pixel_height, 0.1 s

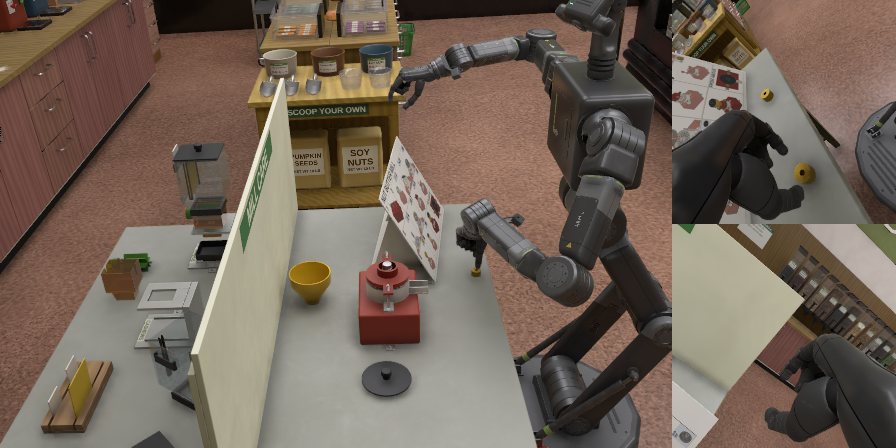R 144 772 2054, -50 87 -3, -86 -50 -4, 22, tips 15 21 124, 15 73 125, 7 43 74, -10 40 66, -22 39 60. L 318 1078 1621, 0 100 0, -4 0 -100, 25, tips 15 -19 124, 15 -74 126, 6 -43 74, -10 -41 66, -22 -39 60. Base. Camera 1133, -3 50 86, 100 7 0

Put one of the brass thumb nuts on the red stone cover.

R398101361500500500501t500500500i500500500m500500500r500500499l500500500 L475258054500500500499t500500500i500500500m500500500r500500500l500500500 B500500500
